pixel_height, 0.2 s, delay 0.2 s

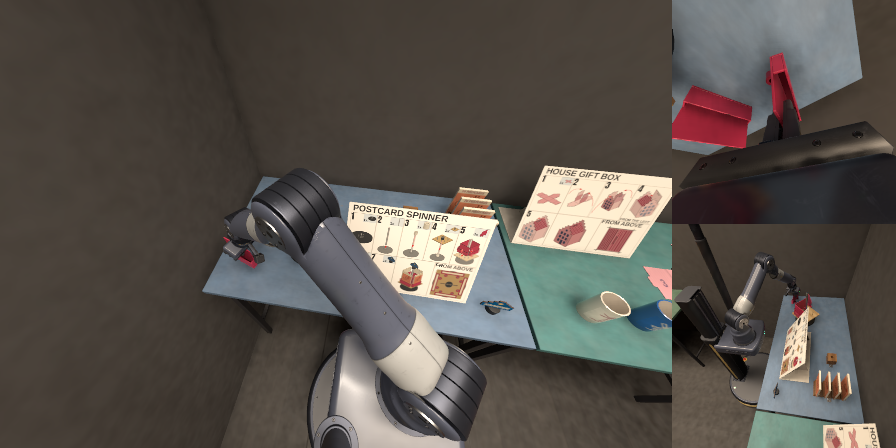R -318 681 400, -34 92 18, -48 0 -88, 2. Base. Head 10 53. Camera 772, 0 80 60, 100 0 0

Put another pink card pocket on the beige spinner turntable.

R244241140500533501498 B500500500
